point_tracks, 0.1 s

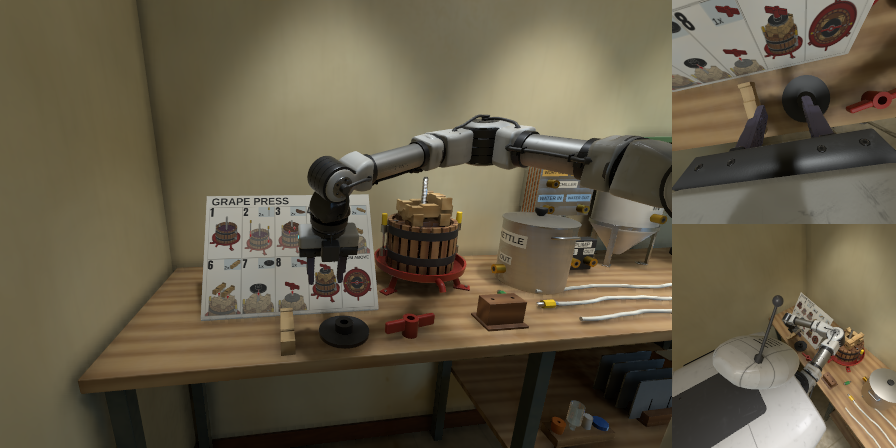R -22 110 649, -6 83 55, 99 -3 16, 49. Base. Camera 407, 1 -97 -26
0: (327.5, 228.4, 0.583)
1: (308.0, 276.6, 0.643)
2: (340.8, 274.7, 0.654)
base: (0.000, 0.000, 0.000)

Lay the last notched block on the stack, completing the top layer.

0: (301.4, 248.7, 0.557)
1: (283.4, 297.3, 0.616)
2: (318.0, 295.0, 0.628)
